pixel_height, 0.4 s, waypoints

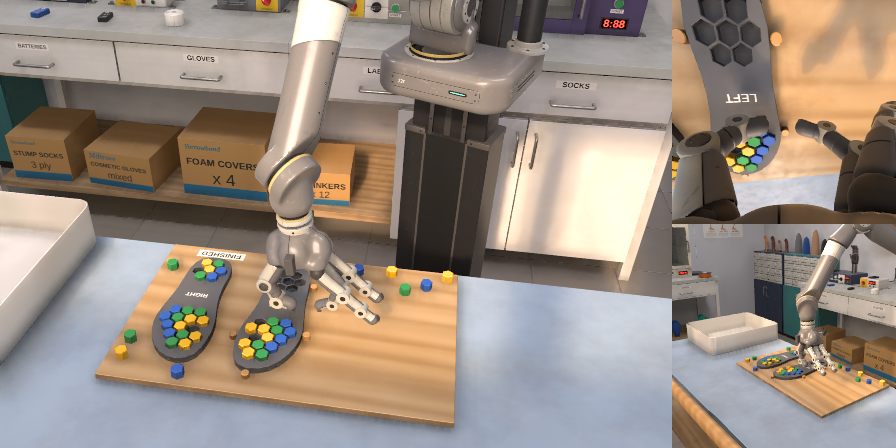R -43 806 923, 10 99 -3, 97 -10 -20, 32, tips 0 -31 161, 30 123 159, 0 25 160, -30 124 157. Base. Camera 862, 1 56 83, 100 -1 0

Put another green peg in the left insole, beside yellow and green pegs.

R386282056500513500495t500504497i500503498m500501500r500499500 B500500500
